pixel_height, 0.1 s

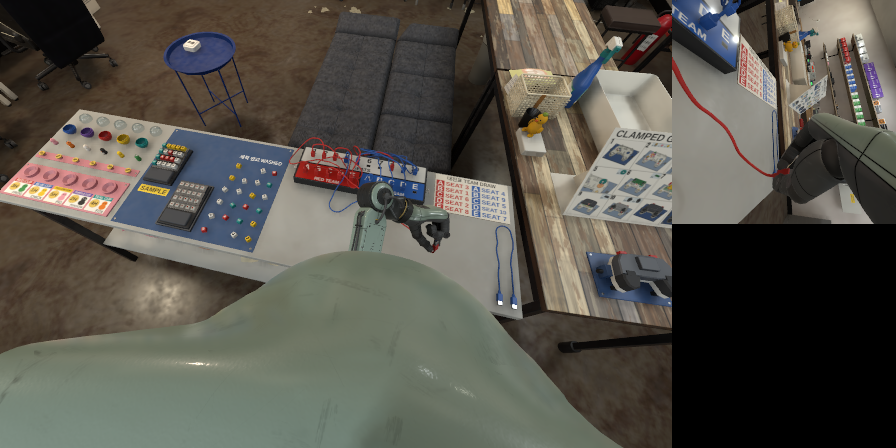R 281 716 314, 38 77 -52, 86 -9 50, 1, tips 18 42 149, 21 69 150, 8 54 76, -13 51 68. Base. Camera 847, 0 88 47, 100 0 0

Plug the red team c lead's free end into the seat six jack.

R429249095489494497499t503515495i503485495m500500500r500500500 B500500500
